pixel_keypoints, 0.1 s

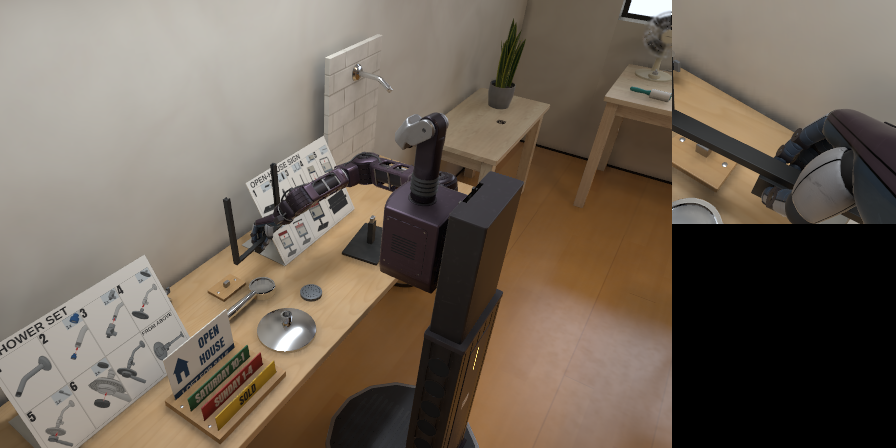R -229 65 1682, -20 92 34, -84 -34 43, 13, tips 13 30 103, 19 55 106, 3 56 105, -10 50 102, -23 51 91. Base. Camera 1161, 3 -82 -58

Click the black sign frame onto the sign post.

R447468513444524513438520510t504526487i498482493m500491497r500499500l500500500 B500500500
